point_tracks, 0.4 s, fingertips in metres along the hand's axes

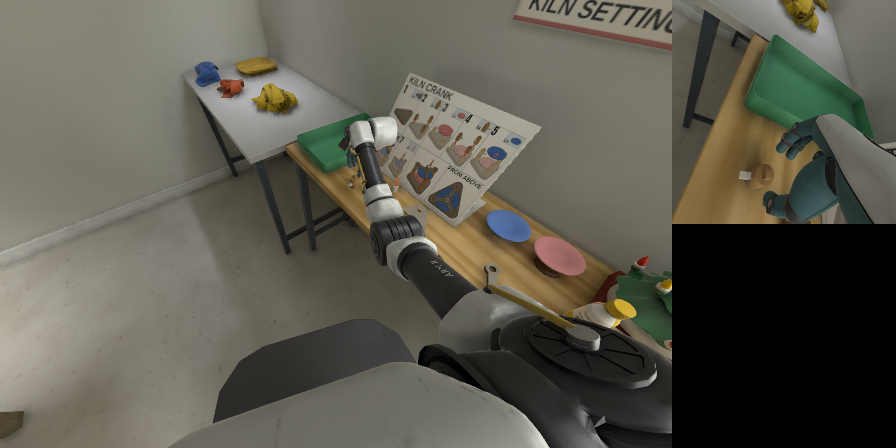R 72 -200 816, 0 62 79, -35 -74 58, 47, tips 15 16 124, 24 78 126, 6 78 125, -10 40 66, -21 39 59. Base. Camera 615, 0 -61 -79
0: (357.4, 137.8, 0.721)
1: (358.7, 173.7, 0.796)
2: (351.3, 162.7, 0.835)
3 thumb: (0.015, 0.016, 0.124)
4 index: (0.024, 0.078, 0.126)
5 middle: (0.006, 0.078, 0.125)
6 ring: (-0.010, 0.040, 0.066)
7 little: (-0.021, 0.039, 0.059)
base: (0.000, 0.000, 0.000)

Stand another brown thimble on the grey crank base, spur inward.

0: (357.5, 140.1, 0.728)
1: (358.7, 175.3, 0.804)
2: (351.4, 164.2, 0.842)
3 thumb: (0.015, 0.015, 0.125)
5 middle: (0.006, 0.079, 0.125)
